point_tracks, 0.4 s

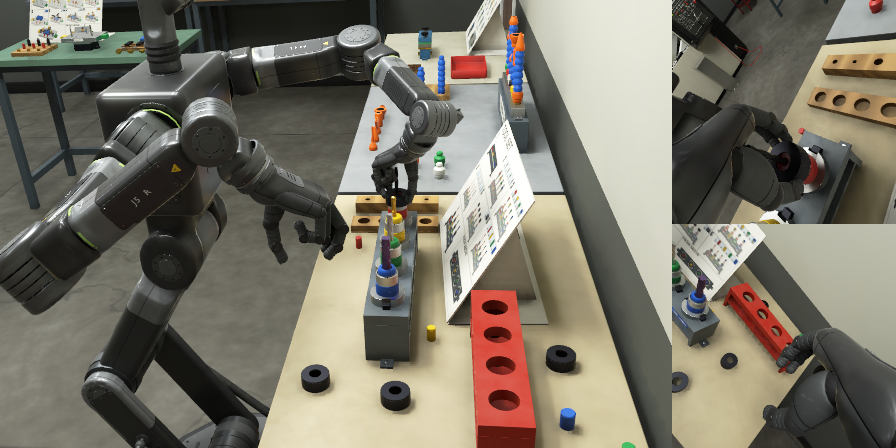R -43 37 998, 6 88 47, 98 -15 16, 48, tips 15 15 124, 24 78 125, 6 79 126, -10 41 66, -21 39 60. L 133 -64 1543, 6 89 46, 72 28 -63, 42, tips 15 -18 124, 24 -75 125, 6 -76 125, -10 -43 56, -22 -42 51. Base. Camera 832, -7 -88 -46
0: (296.3, 170.5, 0.942)
1: (279.6, 253.6, 0.992)
2: (327.6, 246.0, 1.003)
3: (0.015, 0.015, 0.124)
4: (0.024, 0.078, 0.125)
5: (0.006, 0.079, 0.126)
6: (-0.010, 0.041, 0.066)
7: (-0.021, 0.039, 0.060)
10: (395.6, 140.7, 1.488)
11: (408.3, 196.9, 1.524)
12: (385.7, 189.6, 1.563)
13: (0.015, -0.018, 0.124)
14: (0.024, -0.075, 0.125)
15: (0.006, -0.076, 0.125)
16: (-0.010, -0.043, 0.056)
17: (-0.022, -0.042, 0.051)
base: (0.000, 0.000, 0.000)

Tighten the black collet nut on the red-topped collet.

0: (295.7, 170.7, 0.942)
1: (279.1, 253.9, 0.992)
2: (327.3, 246.2, 1.003)
5: (0.006, 0.078, 0.126)
7: (-0.021, 0.039, 0.059)
10: (394.8, 140.9, 1.487)
11: (408.7, 196.7, 1.524)
12: (383.7, 190.0, 1.561)
13: (0.015, -0.016, 0.124)
14: (0.024, -0.076, 0.125)
15: (0.006, -0.077, 0.125)
17: (-0.021, -0.041, 0.051)
